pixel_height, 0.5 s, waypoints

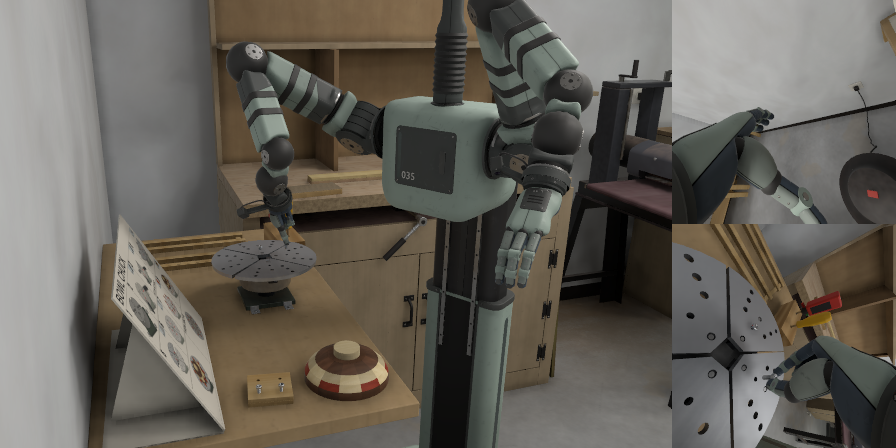R -118 508 1412, 27 96 5, -16 0 99, 1, tips 13 28 104, 13 47 106, 6 37 57, -8 35 51. L 258 335 806, 1 100 0, 52 0 86, 81, tips 13 31 88, 18 -110 90, 4 -111 90, -11 -111 88. Base. Camera 654, 0 32 95, 100 -1 0

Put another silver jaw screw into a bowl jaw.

R284238144501500500499t501506498i501493498m500500500r500500500 L517270319t500500500i500500500m500501500r500500500 B500500500
